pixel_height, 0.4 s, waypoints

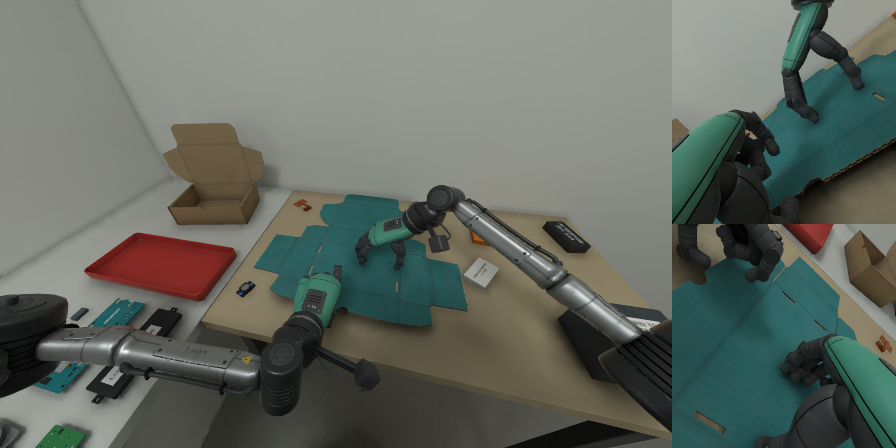R 101 433 374, 0 100 2, -98 0 21, 67, tips 15 6 125, 21 90 126, 4 87 125, -12 90 122, -28 92 108. L -13 426 274, 12 86 50, -21 51 -83, 28, tips 16 -18 106, 16 -77 108, 6 -44 74, -10 -41 66, -22 -39 60. Base. Head 7 29. Camera 450, -1 63 78, 100 2 0

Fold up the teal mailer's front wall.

R379266004498499498508t501496499i501498499m501510501r500500500l500500500 L335285042500501500496t501497499i500500500m500500501r500500500l500500500 B500500500
